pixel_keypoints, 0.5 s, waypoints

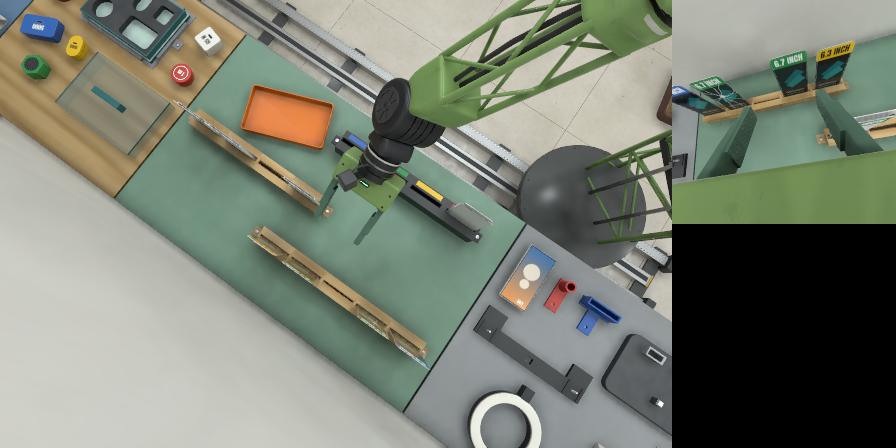R 6 2 719, -44 71 55, -81 -57 8, 79. Base. Camera 1722, 0 -13 -99

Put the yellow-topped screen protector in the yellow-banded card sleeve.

R451447540448538538408494537 B500500500
